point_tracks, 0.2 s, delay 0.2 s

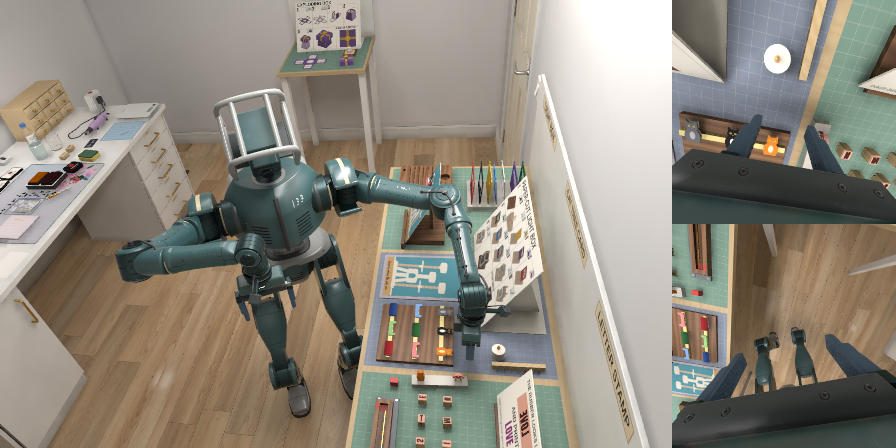R -169 216 1307, 13 75 65, -96 27 -11, 110. L 367 333 1402, 14 75 65, -19 66 -72, 60. Base. Camera 1283, -13 -75 -65
0: (258.2, 275.5, 1.229)
1: (293.6, 300.4, 1.314)
2: (244.2, 314.8, 1.299)
10: (470.4, 317.0, 1.324)
11: (468.8, 356.8, 1.373)
12: (468.8, 332.6, 1.431)
base: (0.000, 0.000, 0.000)

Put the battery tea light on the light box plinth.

0: (258.3, 275.5, 1.229)
1: (293.7, 300.4, 1.314)
2: (244.3, 314.8, 1.299)
10: (492.8, 313.6, 1.328)
11: (490.4, 353.5, 1.377)
12: (489.4, 329.4, 1.435)
